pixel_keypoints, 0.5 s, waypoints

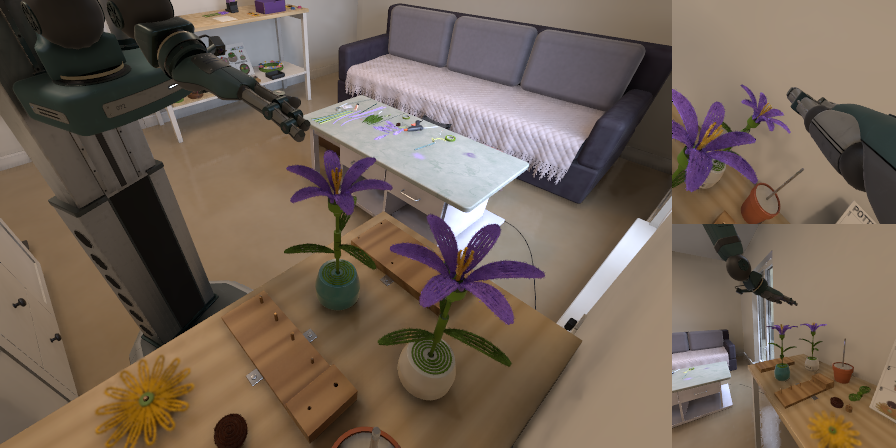R -109 -107 488, 29 84 46, 73 12 -68, 29, tips 56 104 74, 27 143 97, 5 153 102. Base. Camera 1443, -1 -75 -66

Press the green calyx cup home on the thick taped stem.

R295169203334349287349363262t500500500i500500500m500500500 B500500500
